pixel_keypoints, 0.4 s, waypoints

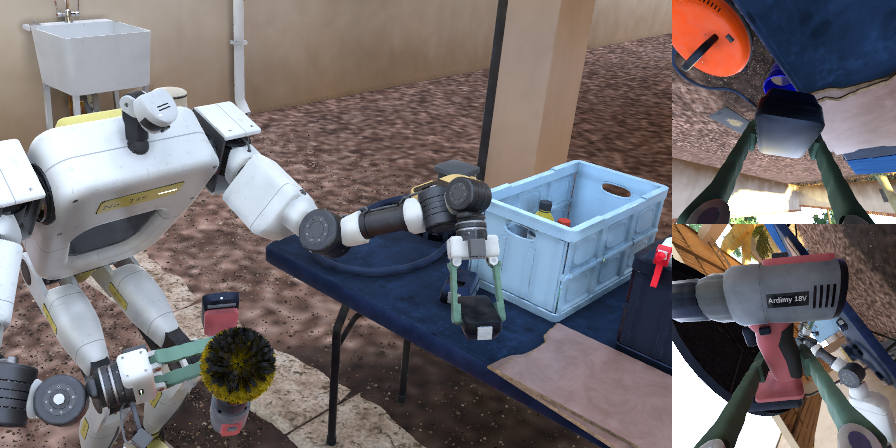R -175 200 1126, 91 -24 33, -13 58 81, 44. L 288 186 1438, 5 98 -18, 100 -4 5, 72. Camera 849, 4 -91 -40

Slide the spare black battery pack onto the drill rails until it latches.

R314718499389671503388694496 L574532432617608433580628416
